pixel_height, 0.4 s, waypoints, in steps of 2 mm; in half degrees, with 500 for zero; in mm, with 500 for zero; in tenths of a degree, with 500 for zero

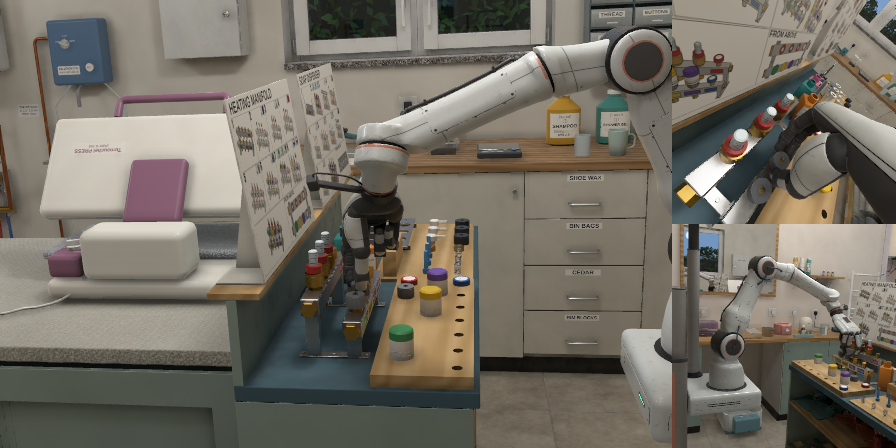R 19 466 1387, -5 100 -4, -9 3 100, 29, tips 22 42 176, 34 92 178, 9 94 177, -14 61 79, -31 60 72. Base. Camera 1435, -1 25 97, 100 5 0

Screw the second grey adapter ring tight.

R360278486501423499498t500500500i500498500m500499500r501500500l499500500 B500500500
